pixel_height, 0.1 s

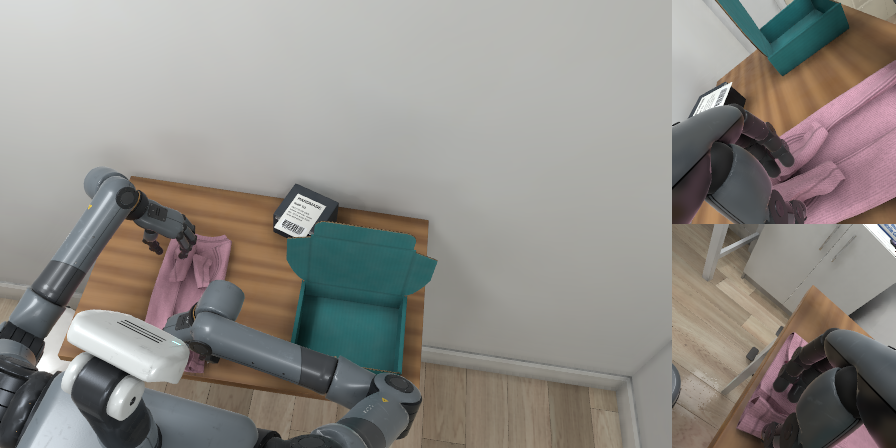R -202 1286 588, 15 99 -1, -98 15 12, 31, tips 17 23 123, 26 70 124, 6 70 124, -15 69 121. L -270 1246 816, 0 100 0, -100 0 0, 33, tips 16 -22 123, 26 -72 124, 6 -72 125, -15 -72 121. Base. Camera 1323, 6 81 59, 100 -8 0

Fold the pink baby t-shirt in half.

R189353037502500515499t500500500i500500500r500501501 L167246087500496500500t500500501i499501500m500500501r500500500 B500500500
